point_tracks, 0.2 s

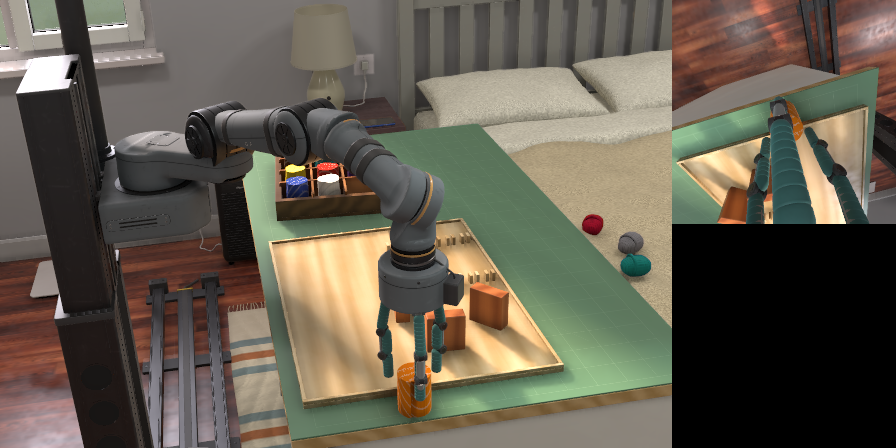R 120 228 1345, 5 89 45, -81 30 -50, 70. Base. Camera 861, -5 -90 -44
0: (412.8, 305.8, 1.292)
1: (436.3, 362.0, 1.368)
2: (390.8, 384.8, 1.323)
base: (0.000, 0.000, 0.000)

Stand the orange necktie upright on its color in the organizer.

0: (412.9, 305.6, 1.292)
1: (429.6, 365.3, 1.362)
2: (398.2, 381.0, 1.330)
